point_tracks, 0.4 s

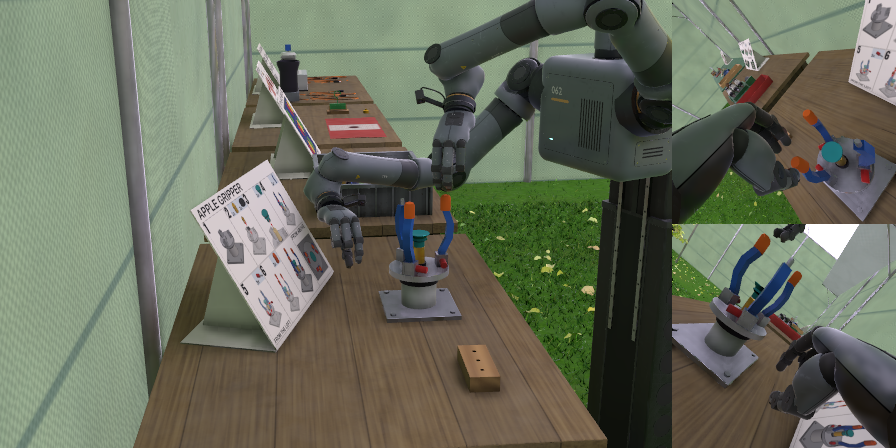R 33 74 1730, 14 97 -22, 20 -24 -95, 16, tips 16 24 123, 26 69 125, 6 44 75, -13 40 66. L 217 -88 1605, 3 96 26, 29 -26 92, 32, tips 17 -22 123, 26 -71 124, 6 -71 124, -13 -40 67. Base. Camera 1510, -2 -96 -29
0: (342.7, 203.7, 1.756)
1: (348.7, 259.4, 1.747)
2: (352.5, 256.0, 1.713)
3: (0.016, 0.024, 0.123)
4: (0.026, 0.069, 0.125)
5: (0.006, 0.044, 0.075)
6: (-0.013, 0.040, 0.066)
10: (444.8, 118.2, 1.574)
11: (446.7, 176.0, 1.629)
12: (442.3, 181.5, 1.581)
13: (0.017, -0.022, 0.123)
14: (0.026, -0.071, 0.124)
15: (0.006, -0.071, 0.124)
16: (-0.013, -0.040, 0.067)
base: (0.000, 0.000, 0.000)

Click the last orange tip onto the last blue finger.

0: (342.4, 199.0, 1.753)
1: (348.5, 254.8, 1.744)
2: (352.2, 251.3, 1.710)
10: (444.6, 112.5, 1.570)
11: (446.5, 170.6, 1.626)
12: (442.2, 176.0, 1.578)
